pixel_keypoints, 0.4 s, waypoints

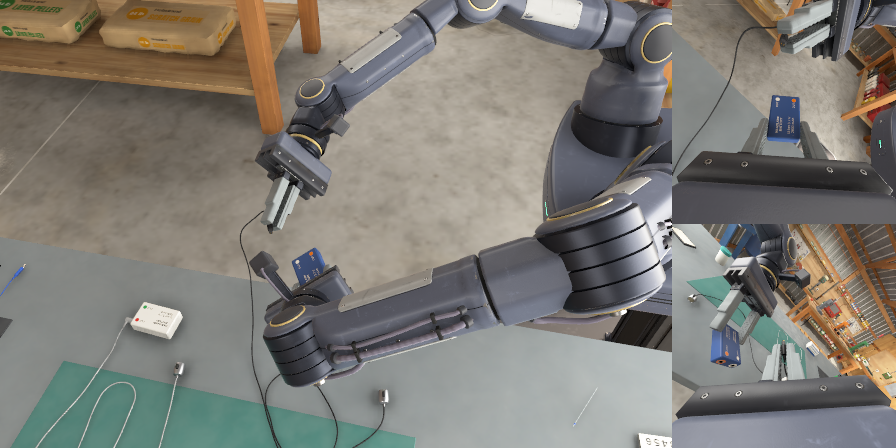R -92 -7 823, -30 85 -44, -67 -51 -54, 7. L -33 87 833, 2 -21 98, 85 -52 -13, 44. Camera 783, -6 -66 -75

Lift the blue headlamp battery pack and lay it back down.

R469401560456504577447497580 L474621487490573495456594486
